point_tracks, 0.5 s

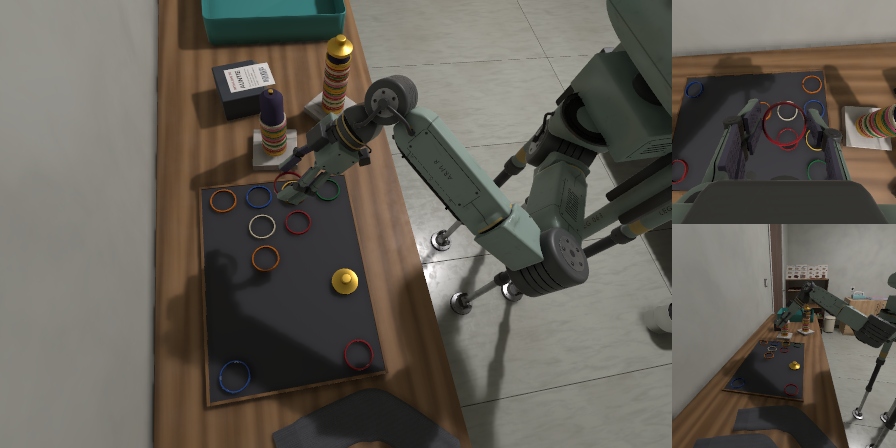R -87 -84 731, -70 43 56, -17 -87 46, 58. Base. Camera 841, 9 -41 -91
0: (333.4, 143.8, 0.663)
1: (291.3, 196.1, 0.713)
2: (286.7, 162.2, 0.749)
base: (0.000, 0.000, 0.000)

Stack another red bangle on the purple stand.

0: (321.3, 82.0, 0.659)
1: (273.9, 129.2, 0.717)
2: (279.8, 99.4, 0.753)
